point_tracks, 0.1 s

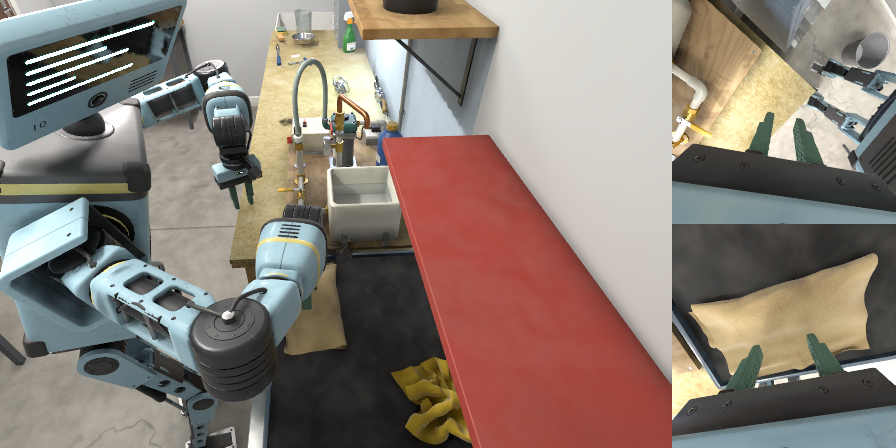R -67 154 877, -2 75 66, 8 66 -75, 62. L -248 -60 1030, -1 75 66, -86 34 -39, 28. Base. Camera 746, 0 -74 -67
0: (303.5, 254.1, 0.798)
1: (305.2, 277.0, 0.908)
2: (305.9, 305.6, 0.847)
10: (234.9, 162.5, 0.950)
11: (233.7, 203.6, 1.021)
12: (250.9, 197.9, 1.039)
base: (0.000, 0.000, 0.000)

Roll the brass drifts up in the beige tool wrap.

0: (310.8, 254.1, 0.799)
1: (311.6, 277.0, 0.909)
2: (313.0, 305.5, 0.848)
10: (235.0, 162.5, 0.951)
11: (233.8, 203.7, 1.021)
12: (250.9, 198.0, 1.040)
